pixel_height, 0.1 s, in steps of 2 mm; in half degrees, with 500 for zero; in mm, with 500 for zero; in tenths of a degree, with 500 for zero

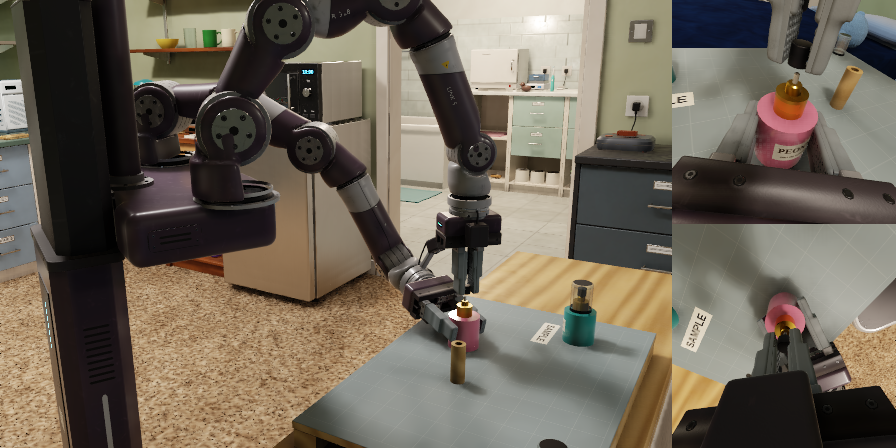R 210 379 1011, 0 100 0, -98 0 -19, 13. L 210 454 1009, 46 24 -86, -88 1 -47, 50. Base. Camera 1189, 0 26 97, 100 2 0

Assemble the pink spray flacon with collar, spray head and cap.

R465284405500500500487 L464326367500500500492 B500500500
